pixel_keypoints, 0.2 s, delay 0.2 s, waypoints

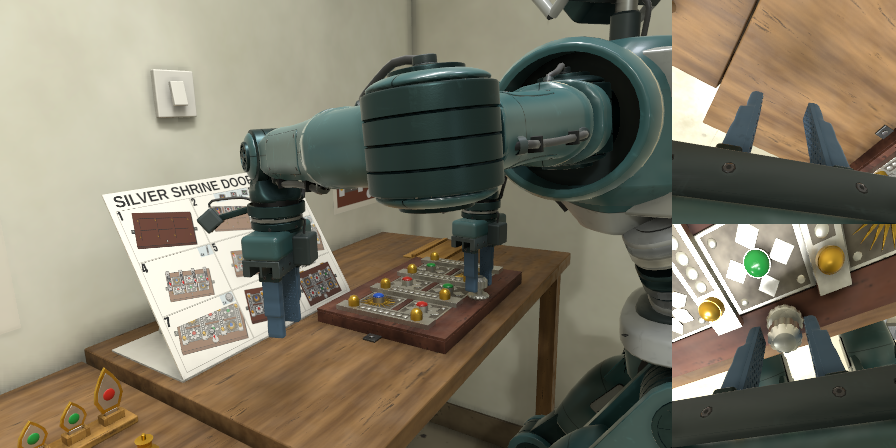R 260 105 902, 4 98 21, 72 -17 68, 39. L -65 121 629, 5 98 21, 29 -21 93, 40. Base. Camera 359, -5 -98 -21

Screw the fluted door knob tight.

R642488499646592490636576509 L441504502458627501440655501 B500500500
